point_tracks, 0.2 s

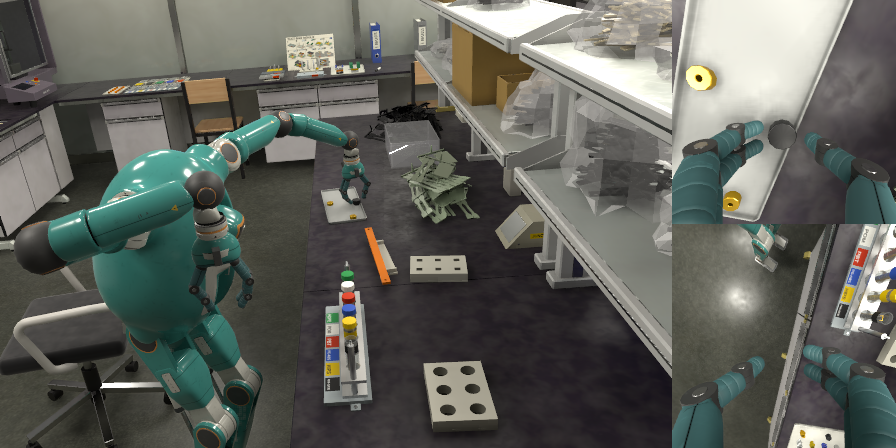R -218 152 1159, 8 91 41, 96 -18 20, 42, tips 0 -30 146, 12 29 146, -12 29 147. L 80 -104 2295, 13 88 46, 90 -30 31, 45, tips 0 31 145, 12 -30 147, -12 -30 146. Base. Camera 1702, -8 -91 -42
0: (214.3, 245.7, 1.110)
1: (208.7, 303.2, 1.153)
2: (240.3, 296.6, 1.166)
3: (0.000, -0.030, 0.146)
4: (0.012, 0.029, 0.146)
5: (-0.012, 0.029, 0.147)
10: (351.7, 167.9, 2.240)
11: (362.7, 193.9, 2.305)
12: (348.0, 198.6, 2.285)
13: (0.000, 0.031, 0.145)
14: (0.012, -0.030, 0.147)
15: (-0.012, -0.030, 0.146)
base: (0.000, 0.000, 0.000)

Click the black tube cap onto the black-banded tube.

0: (214.3, 245.6, 1.110)
1: (208.8, 303.1, 1.153)
2: (240.2, 296.5, 1.166)
3: (0.000, -0.029, 0.145)
10: (351.9, 169.7, 2.243)
11: (362.8, 195.6, 2.308)
12: (348.1, 200.3, 2.288)
13: (0.000, 0.031, 0.146)
14: (0.012, -0.031, 0.147)
